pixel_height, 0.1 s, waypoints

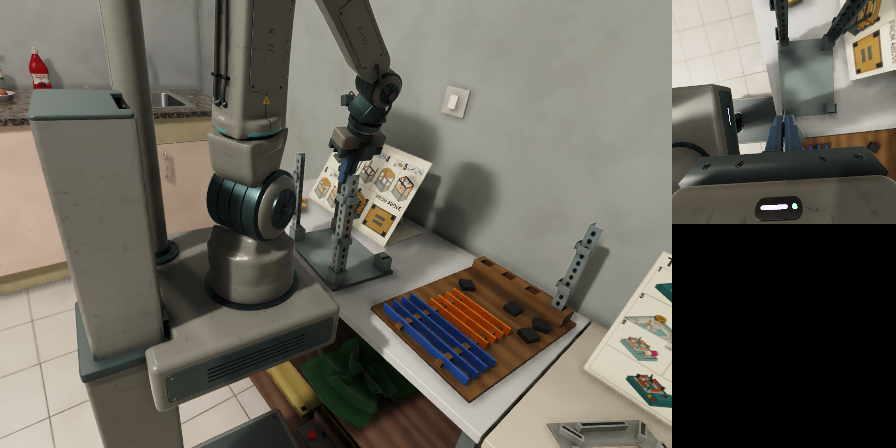R 55 301 802, -16 96 25, 84 0 54, 3. Base. Camera 604, 5 47 88, 99 -11 0

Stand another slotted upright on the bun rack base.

R344176303500500500497 B500500500
